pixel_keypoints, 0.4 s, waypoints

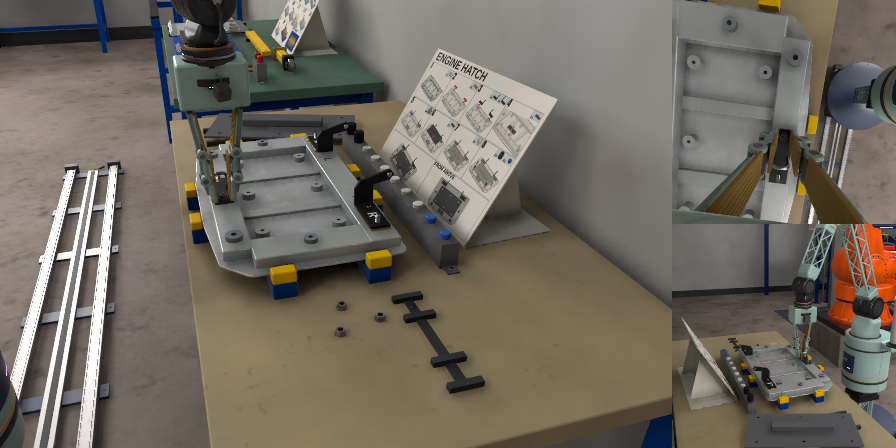R -214 -69 1102, 0 88 48, -96 13 -25, 22. Camera 558, 0 -88 -48

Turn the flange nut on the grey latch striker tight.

R378349510395438509373442509
